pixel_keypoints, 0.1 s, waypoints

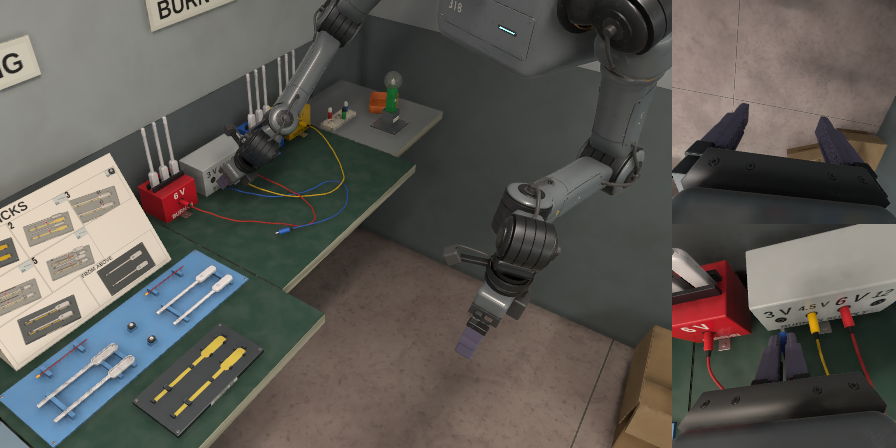R -293 -113 1495, -56 33 76, 57 -51 64, 11. L 237 175 946, -16 72 68, 56 -50 66, 94. Base. Camera 1719, 2 -77 -63

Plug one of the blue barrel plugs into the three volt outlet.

R407405504384436505389430501 L666585499 B500500500
